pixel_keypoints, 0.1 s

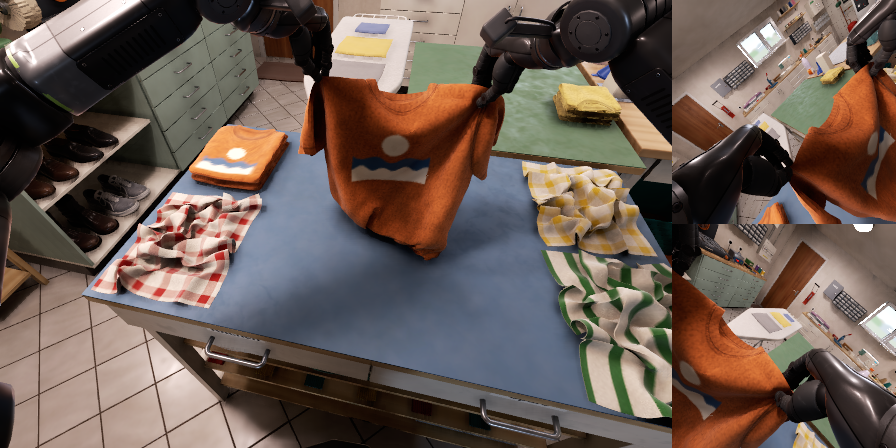R 238 -203 521, -2 46 89, -9 -88 46, 0, tips 16 44 122, 21 58 125, 4 57 124, -13 54 122, -28 55 109. L -30 -249 532, 17 46 87, -54 78 -30, 0, tips 15 -45 123, 21 -57 126, 4 -52 124, -12 -49 122, -28 -51 110. Base. Head 9 46. Camera 1397, 0 -67 -74

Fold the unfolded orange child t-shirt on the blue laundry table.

R695171460653297472649283472t501506497i500494498m500498499r500500500l500500500 L462135467479259474486245476t501491497i499509497m500500500r500500500l500500500 E499500
